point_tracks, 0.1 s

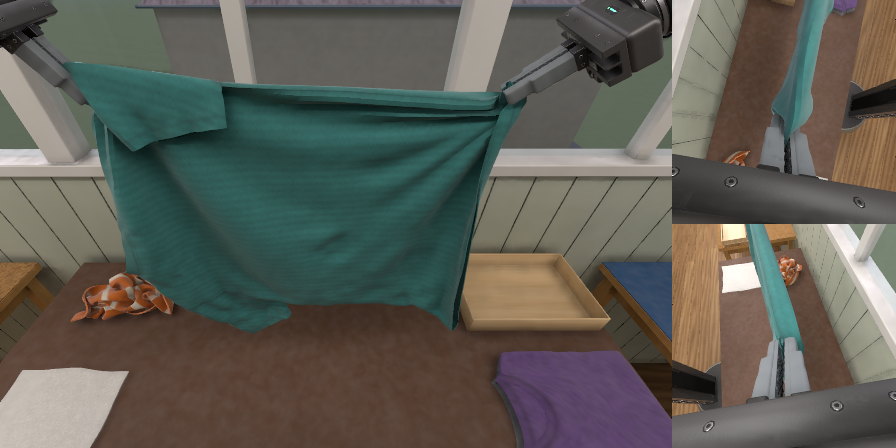R 228 -171 398, -76 40 51, 6 -74 66, 4. L -323 -169 397, 49 61 63, 3 71 -71, 3. Base. Head 0 40. Camera 828, 0 -77 -64
0: (630.2, 19.9, 0.336)
1: (516.5, 93.8, 0.390)
2: (510.3, 85.1, 0.406)
10: (-35.0, -12.2, 0.321)
11: (75.9, 93.6, 0.388)
12: (85.8, 86.3, 0.405)
base: (0.000, 0.000, 0.000)
head: (-0.002, 0.699)

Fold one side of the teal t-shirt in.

0: (630.5, 19.5, 0.336)
1: (516.0, 92.8, 0.391)
2: (511.0, 85.6, 0.405)
10: (-36.0, -12.1, 0.321)
11: (75.6, 93.4, 0.389)
12: (84.8, 86.6, 0.404)
head: (-0.002, 0.698)
